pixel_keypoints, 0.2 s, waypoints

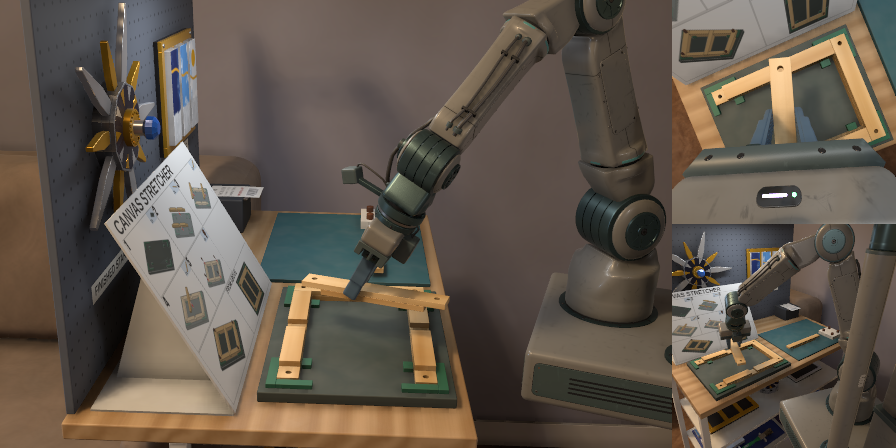R 31 91 1174, -43 79 45, 35 -31 88, 29. Camera 1386, 2 -94 -33

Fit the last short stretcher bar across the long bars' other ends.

R549518458507625461514606455
